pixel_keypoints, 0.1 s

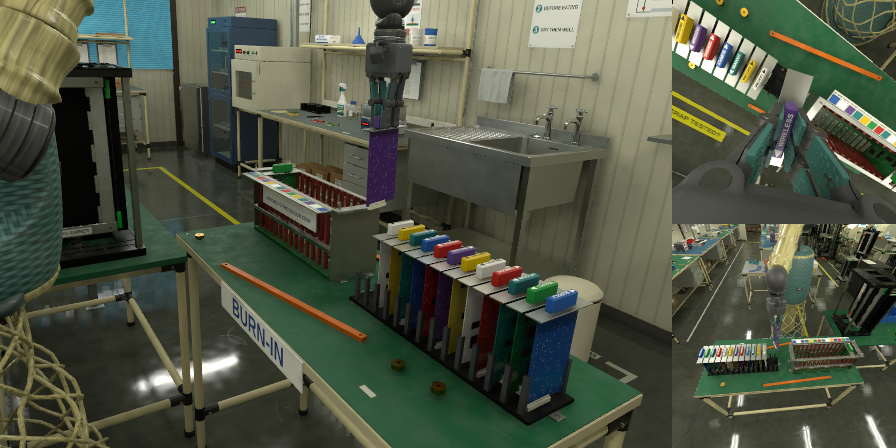R 101 -217 1086, -3 95 31, -75 -23 62, 12. Base. Camera 538, 4 -95 -32

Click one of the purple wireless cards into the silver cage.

R537240537539329541529327529 B500500500
